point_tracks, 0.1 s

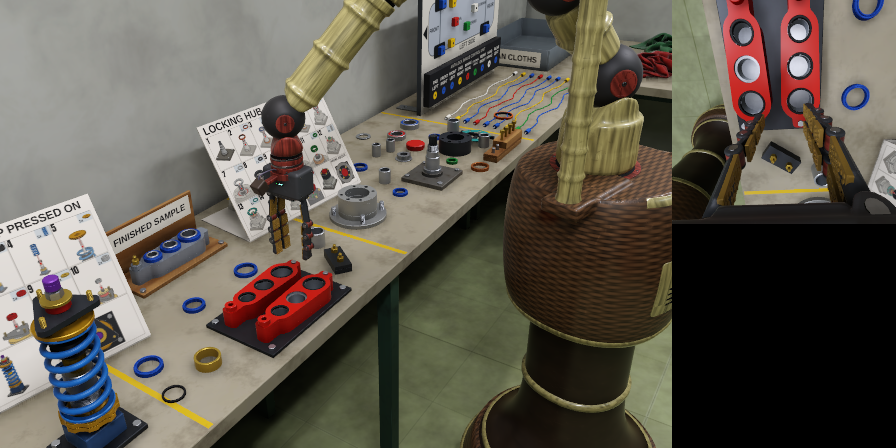R -87 45 1363, 4 88 47, -81 -25 53, 55. Base. Camera 799, -5 -88 -48
0: (288.5, 192.2, 1.307)
1: (307.0, 249.4, 1.343)
2: (279.0, 239.8, 1.384)
base: (0.000, 0.000, 0.000)

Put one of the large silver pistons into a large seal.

0: (294.6, 181.0, 1.352)
1: (312.5, 236.5, 1.389)
2: (285.3, 227.5, 1.429)
